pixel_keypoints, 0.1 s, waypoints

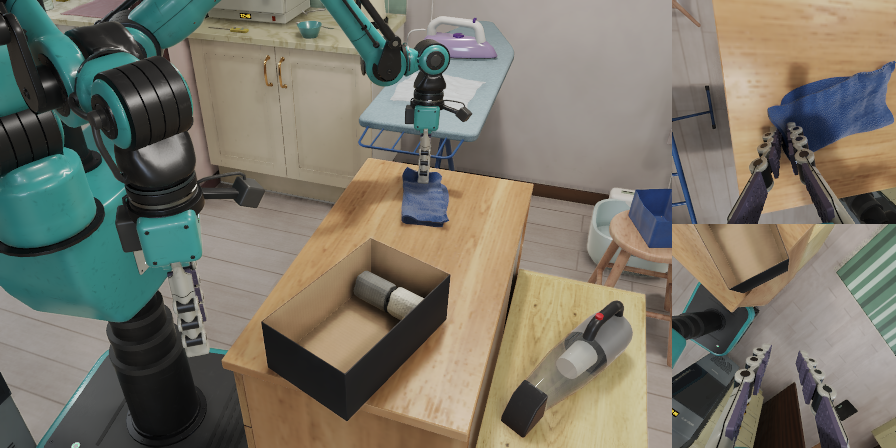R -153 107 657, 4 82 57, 22 55 -80, 39. L 197 -112 1358, 0 91 42, -18 42 -89, 9. Camera 715, -4 -82 -57

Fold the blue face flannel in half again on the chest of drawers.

R338513500358619500360675500 L589350501586430501586426497
